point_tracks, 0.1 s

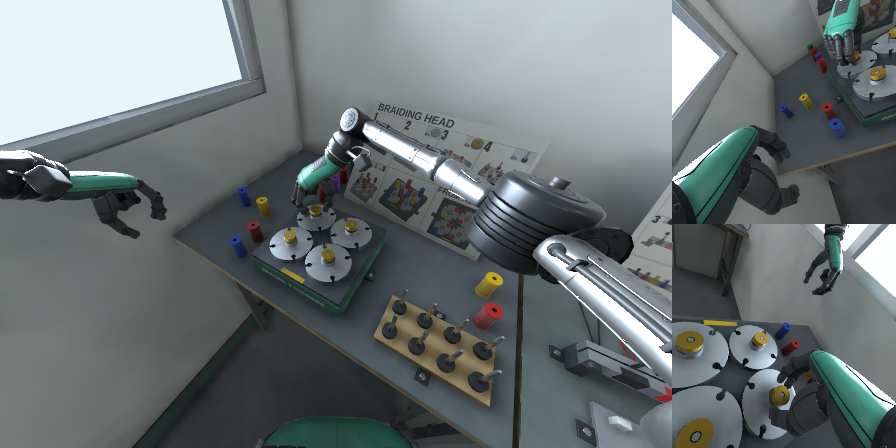R -51 -39 573, 0 71 70, -98 13 -14, 34, tips 15 22 124, 24 71 125, 7 71 126, -10 40 66, -22 39 59. L -380 -3 447, 1 71 70, -28 68 -68, 38, tips 15 -20 124, 24 -73 125, 6 -73 126, -10 -40 66, -21 -39 60. Base. Head 1 36. Camera 470, 0 -71 -71
0: (311.4, 166.2, 0.489)
1: (325.3, 206.6, 0.577)
2: (304.4, 209.3, 0.569)
3: (0.015, 0.022, 0.124)
4: (0.024, 0.071, 0.125)
5: (0.007, 0.071, 0.126)
6: (-0.010, 0.040, 0.066)
7: (-0.022, 0.039, 0.059)
10: (99.5, 168.6, 0.363)
11: (131.3, 231.8, 0.427)
12: (156.4, 212.2, 0.467)
13: (0.015, -0.020, 0.124)
14: (0.024, -0.073, 0.125)
15: (0.006, -0.073, 0.126)
16: (-0.010, -0.040, 0.066)
17: (-0.021, -0.039, 0.060)
base: (0.000, 0.000, 0.000)
head: (0.017, 0.628)

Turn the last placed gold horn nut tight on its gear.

0: (311.2, 166.3, 0.489)
1: (324.0, 206.8, 0.577)
2: (305.6, 209.1, 0.570)
3: (0.015, 0.028, 0.124)
4: (0.024, 0.066, 0.126)
5: (0.007, 0.065, 0.126)
6: (-0.010, 0.040, 0.065)
7: (-0.022, 0.039, 0.060)
10: (99.5, 168.6, 0.363)
11: (131.2, 231.9, 0.427)
12: (156.3, 212.2, 0.467)
head: (0.020, 0.629)
